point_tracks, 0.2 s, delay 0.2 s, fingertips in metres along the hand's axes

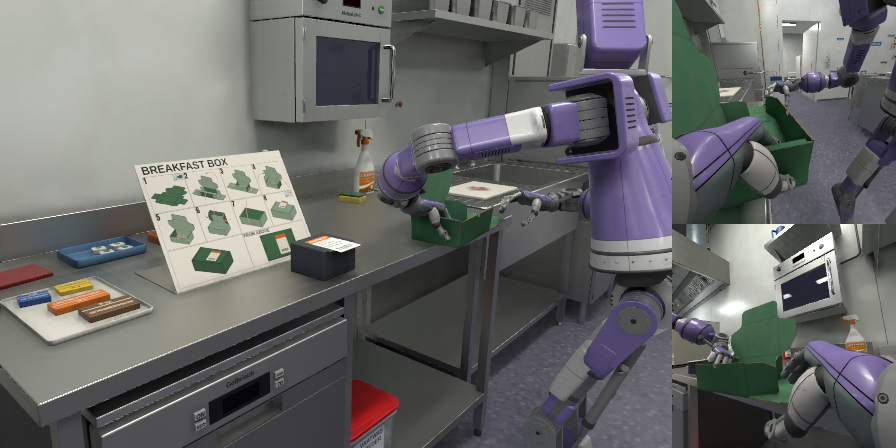R 581 -30 1724, -69 64 -34, -72 -64 26, 62, tips 15 8 124, 21 85 125, 4 85 126, -13 86 122. L 323 33 1506, 51 86 0, -59 35 -73, 4, tips 15 -33 125, 21 -53 125, 4 -52 125, -13 -51 122. Base. Camera 1344, 1 -97 -26
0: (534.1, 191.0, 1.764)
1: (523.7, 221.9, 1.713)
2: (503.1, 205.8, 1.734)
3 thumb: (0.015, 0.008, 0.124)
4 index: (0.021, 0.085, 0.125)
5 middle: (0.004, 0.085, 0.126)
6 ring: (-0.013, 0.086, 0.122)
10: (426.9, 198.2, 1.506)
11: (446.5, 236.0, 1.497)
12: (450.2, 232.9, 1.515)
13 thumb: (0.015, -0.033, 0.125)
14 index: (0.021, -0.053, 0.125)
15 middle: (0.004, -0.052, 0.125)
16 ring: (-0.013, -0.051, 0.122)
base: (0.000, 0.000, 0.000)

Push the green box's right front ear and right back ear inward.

0: (515.7, 189.6, 1.776)
1: (510.0, 215.0, 1.696)
2: (486.9, 203.6, 1.733)
3 thumb: (0.015, 0.007, 0.124)
4 index: (0.021, 0.084, 0.125)
6 ring: (-0.013, 0.086, 0.121)
10: (425.9, 201.4, 1.507)
11: (447.2, 238.2, 1.498)
12: (450.1, 235.6, 1.512)
13 thumb: (0.016, -0.054, 0.118)
14 index: (0.020, -0.046, 0.122)
15 middle: (0.004, -0.047, 0.122)
16 ring: (-0.012, -0.048, 0.120)
